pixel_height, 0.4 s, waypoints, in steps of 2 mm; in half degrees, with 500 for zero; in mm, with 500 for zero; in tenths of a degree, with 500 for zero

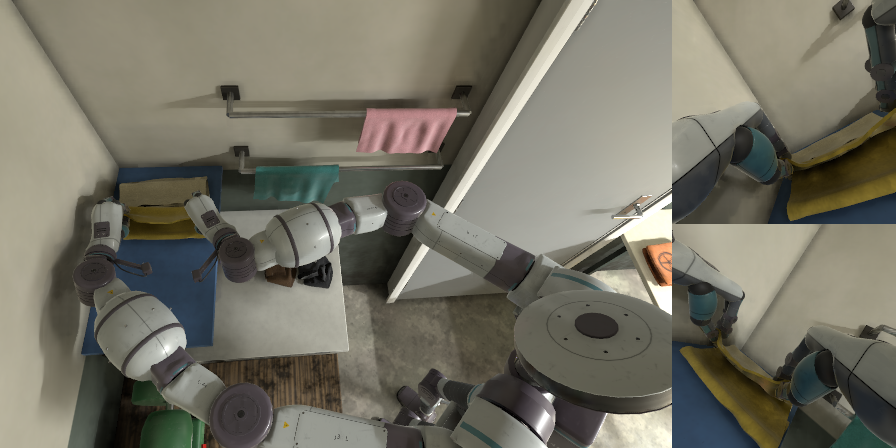R -303 971 565, -37 75 54, -41 -66 63, 0, tips 20 45 154, 33 60 154, 6 62 155. L -492 974 548, -15 76 63, 17 65 -74, 0, tips 20 -43 154, 27 -63 155, 6 -60 153. Base. Camera 2227, 7 87 48, 100 -8 0

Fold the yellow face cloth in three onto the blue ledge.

R196218622494500496500t505531487i495483492m501490495 L123221622493500499500t504469488i502520491m501507497 B500500500
